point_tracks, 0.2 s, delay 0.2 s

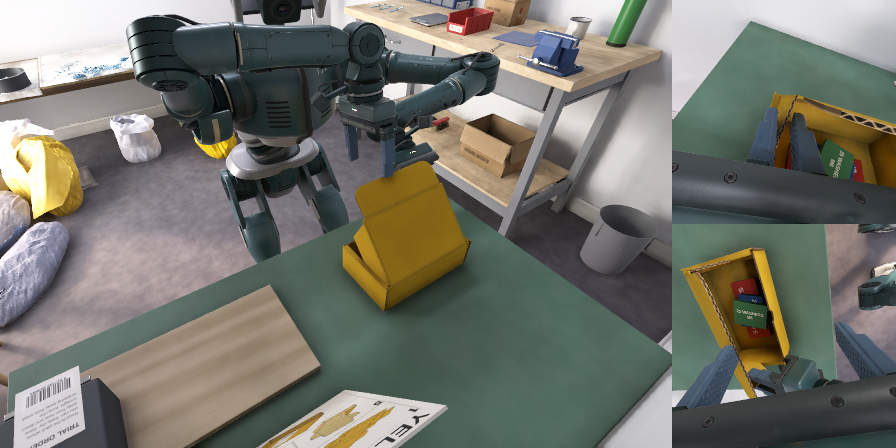R 65 -121 705, 11 83 54, -54 -41 74, 100. L 208 -52 744, 52 81 -27, -80 36 -47, 14. Base. Camera 580, -1 -74 -67
0: (364.2, 97.6, 0.640)
1: (388.5, 169.9, 0.661)
2: (351.0, 152.5, 0.749)
10: (403.0, 153.5, 0.777)
11: (430.8, 200.6, 0.736)
12: (442.1, 195.1, 0.752)
base: (0.000, 0.000, 0.000)

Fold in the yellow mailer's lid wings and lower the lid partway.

0: (362.8, 104.1, 0.648)
1: (386.7, 175.4, 0.669)
2: (349.9, 157.3, 0.758)
10: (406.6, 126.2, 0.783)
11: (430.1, 174.8, 0.754)
12: (436.8, 172.7, 0.764)
